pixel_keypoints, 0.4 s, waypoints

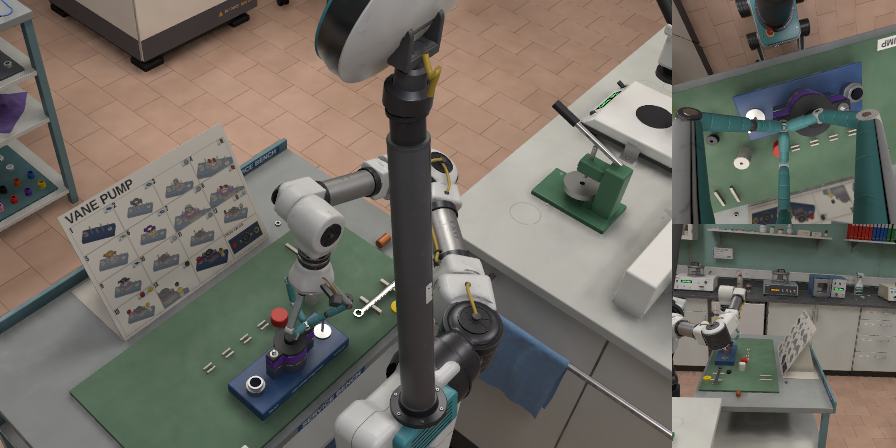R -62 214 1575, -10 74 67, -99 -4 -11, 7, tips 0 -9 168, 9 5 169, -9 5 169. Camera 1375, 5 -70 -72

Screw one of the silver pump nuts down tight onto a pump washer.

R473597501473661499464657503t500502498i496497496m504497496
